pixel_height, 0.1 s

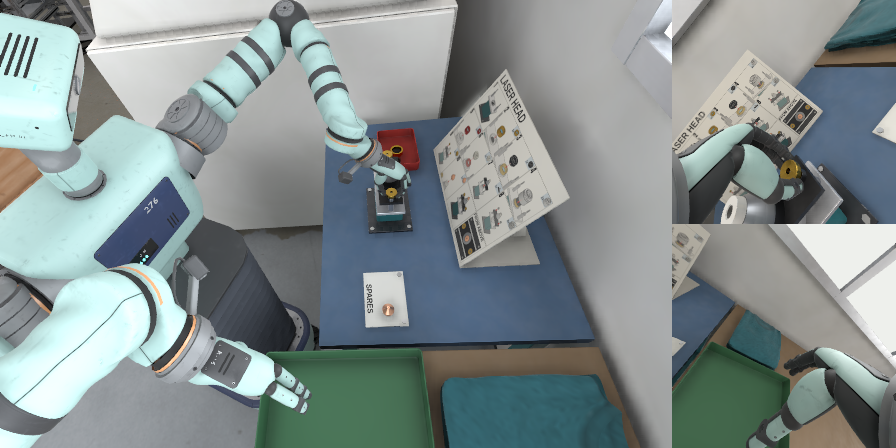R -135 449 83, 0 100 0, 91 0 -41, 81, tips 13 -10 103, 18 89 104, 3 90 105. L 62 642 531, 0 100 1, -100 0 10, 21, tips 12 -21 104, 18 -54 106, 3 -54 106. Base. Camera 801, -9 82 57, 99 11 0

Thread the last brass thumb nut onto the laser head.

R268380351500500500500 L391192158499521500485t501484496i499511497m501506498 B500500500
